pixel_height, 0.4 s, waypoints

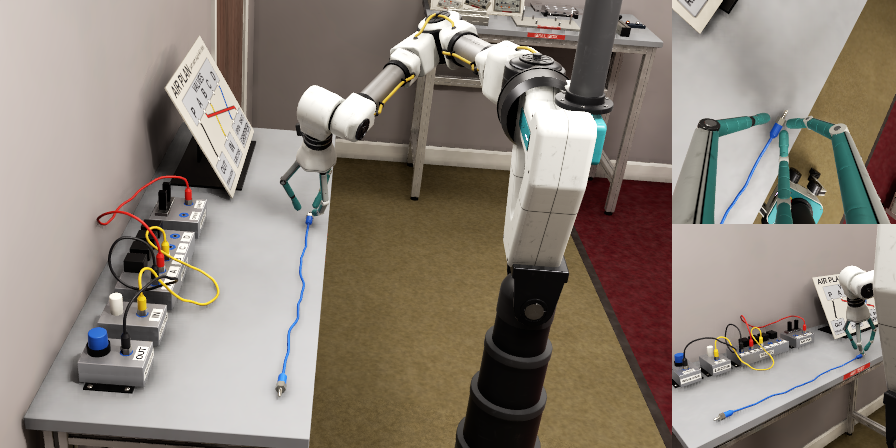R 7 856 1658, -1 94 34, 100 2 -3, 23, tips 0 -31 199, 10 5 199, -10 5 200. Base. Camera 894, 3 47 88, 100 -7 0

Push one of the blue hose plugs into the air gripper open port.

R313215019500502500499t500500500i500500500m499500500 B500500500
